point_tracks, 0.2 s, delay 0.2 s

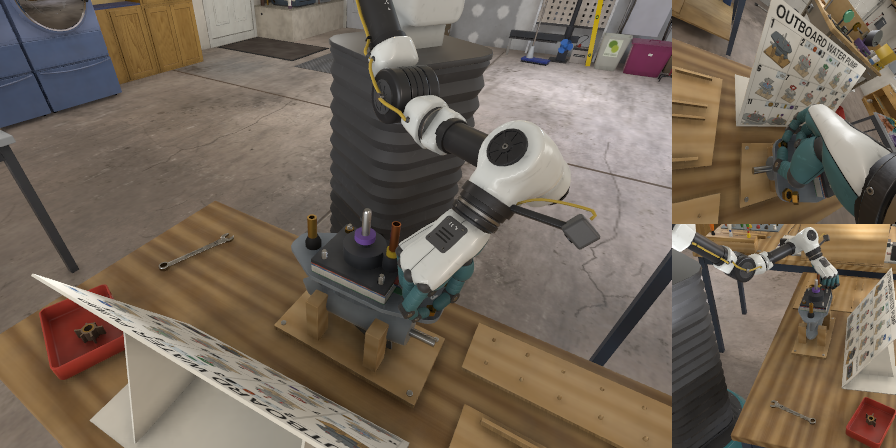R 122 118 494, -1 79 61, -88 28 -38, 2, tips 18 34 106, 19 58 108, 7 44 65, -10 41 58, -22 41 52. Base. Camera 562, 1 -79 -61
0: (443.9, 243.3, 0.420)
1: (433.1, 308.8, 0.498)
2: (419.8, 314.9, 0.489)
3: (0.018, 0.034, 0.106)
4: (0.019, 0.058, 0.108)
5: (0.007, 0.044, 0.065)
6: (-0.010, 0.041, 0.058)
7: (-0.022, 0.041, 0.052)
base: (0.000, 0.000, 0.000)

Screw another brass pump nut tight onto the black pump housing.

0: (445.7, 237.1, 0.415)
1: (434.0, 304.6, 0.492)
2: (421.6, 310.2, 0.484)
3: (0.019, 0.037, 0.104)
4: (0.019, 0.054, 0.106)
5: (0.007, 0.044, 0.064)
6: (-0.010, 0.042, 0.058)
7: (-0.021, 0.041, 0.052)
